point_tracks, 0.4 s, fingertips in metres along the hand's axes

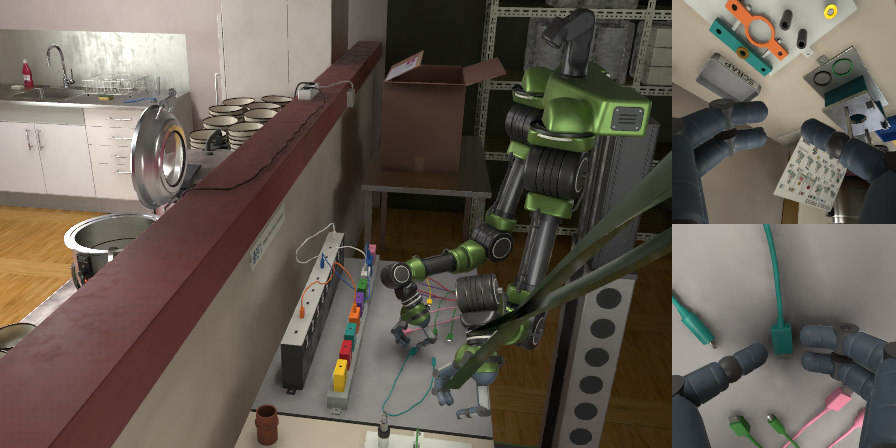R 231 371 1874, -3 92 40, -87 -22 43, 24, tips 0 -21 129, 12 20 130, -12 20 131. L 224 364 1207, -40 89 22, 52 42 -75, 25, tips 0 22 129, 12 -20 131, -12 -20 131. Base. Camera 1097, 1 -92 -39
0: (414.6, 311.7, 1.826)
1: (418.2, 348.0, 1.864)
2: (404.6, 343.5, 1.883)
3 thumb: (0.000, -0.021, 0.129)
4 index: (0.012, 0.020, 0.130)
5 middle: (-0.012, 0.020, 0.131)
10: (478.0, 358.3, 1.180)
11: (457.9, 417.6, 1.190)
12: (442.7, 402.7, 1.223)
13 thumb: (0.000, 0.022, 0.129)
14 index: (0.012, -0.020, 0.131)
15 middle: (-0.012, -0.020, 0.131)
base: (0.000, 0.000, 0.000)

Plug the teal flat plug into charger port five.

0: (414.6, 319.1, 1.834)
1: (418.0, 355.0, 1.873)
2: (404.4, 350.6, 1.892)
10: (477.9, 358.2, 1.180)
11: (457.8, 417.6, 1.190)
12: (442.8, 402.8, 1.223)
13 thumb: (0.000, 0.021, 0.130)
14 index: (0.012, -0.021, 0.131)
15 middle: (-0.012, -0.021, 0.131)
